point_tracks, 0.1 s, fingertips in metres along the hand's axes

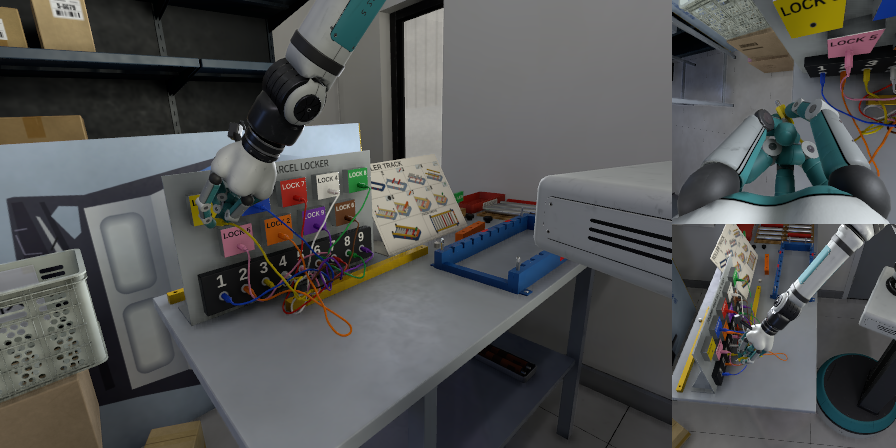R -202 -9 588, -58 68 45, 74 67 -8, 26, tips 0 17 120, 12 0 145, -15 -21 74, 13 -15 96, -12 1 145. Base. Camera 386, -7 -96 -27
0: (248.7, 164.2, 0.534)
1: (206.1, 208.9, 0.590)
2: (225.2, 226.9, 0.586)
3 thumb: (0.000, 0.017, 0.120)
4 index: (0.012, 0.000, 0.145)
5 middle: (-0.015, -0.021, 0.074)
6 ring: (0.013, -0.015, 0.096)
7 little: (-0.012, 0.001, 0.145)
base: (0.000, 0.000, 0.000)

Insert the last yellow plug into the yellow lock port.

0: (242.1, 164.0, 0.535)
1: (210.6, 206.1, 0.610)
2: (229.6, 226.5, 0.600)
3 thumb: (0.000, 0.028, 0.101)
4 index: (-0.005, 0.001, 0.136)
5 middle: (-0.013, -0.019, 0.089)
6 ring: (0.012, -0.017, 0.093)
7 little: (0.004, 0.001, 0.136)
